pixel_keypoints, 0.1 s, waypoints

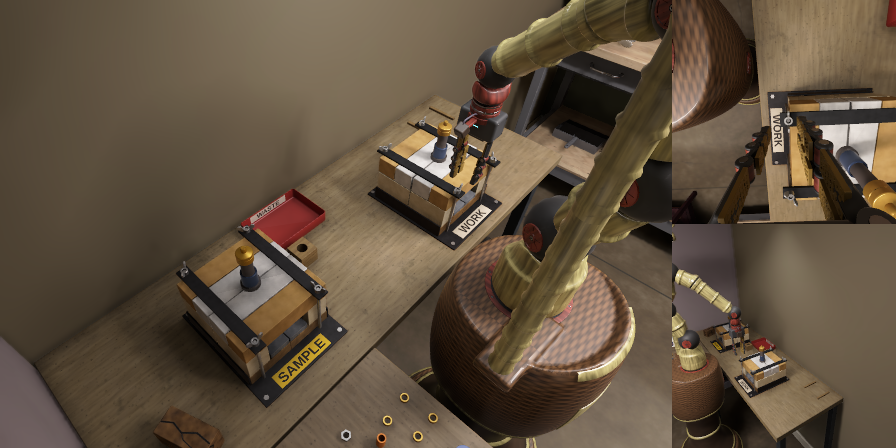R 318 -127 1126, -1 67 75, -72 -52 45, 38. Base. Camera 981, 0 -67 -74

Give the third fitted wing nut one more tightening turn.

R651332457659404462617391458 B500500500
